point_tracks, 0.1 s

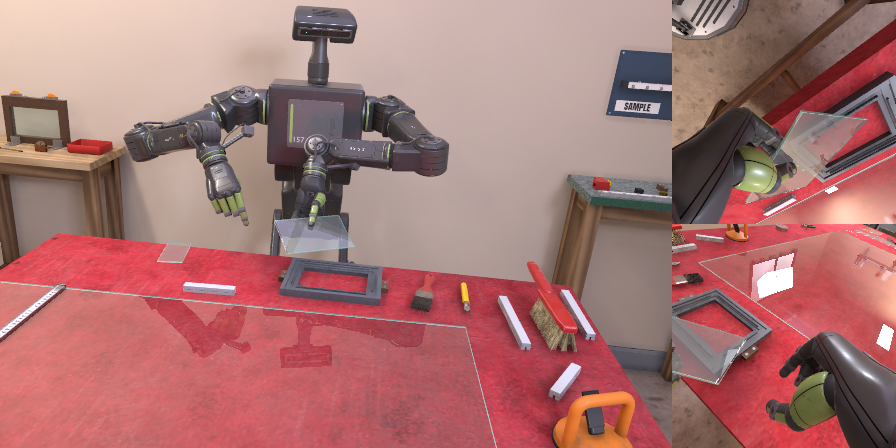R -219 -17 1364, 30 86 41, 24 35 -91, 18, tips 15 23 125, 15 70 126, 6 43 75, -10 40 66, -21 39 60. L -60 2 1422, -11 58 -80, 6 -80 -59, 0, tips 15 -40 124, 22 -53 126, 4 -52 125, -12 -50 120, -27 -50 109. Base. Camera 593, 7 -94 -35
0: (223.6, 170.7, 1.314)
1: (242.2, 213.1, 1.381)
2: (243.7, 218.5, 1.346)
3: (0.015, 0.023, 0.125)
4: (0.015, 0.070, 0.126)
5: (0.006, 0.043, 0.075)
6: (-0.010, 0.040, 0.066)
7: (-0.021, 0.039, 0.060)
10: (317.4, 197.3, 1.519)
11: (310.8, 220.5, 1.416)
12: (310.6, 227.0, 1.428)
13: (0.015, -0.040, 0.124)
14: (0.022, -0.053, 0.126)
15: (0.004, -0.052, 0.125)
16: (-0.012, -0.050, 0.120)
17: (-0.027, -0.050, 0.109)
base: (0.000, 0.000, 0.000)

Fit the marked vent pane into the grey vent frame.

0: (223.7, 170.6, 1.314)
1: (242.3, 213.1, 1.381)
2: (243.8, 218.5, 1.346)
5: (0.006, 0.044, 0.074)
6: (-0.010, 0.041, 0.066)
10: (317.4, 197.2, 1.519)
11: (310.9, 220.3, 1.416)
12: (310.6, 226.8, 1.428)
13: (0.018, -0.068, 0.111)
14: (0.019, -0.034, 0.117)
15: (0.005, -0.047, 0.123)
16: (-0.012, -0.048, 0.119)
base: (0.016, 0.049, -0.042)
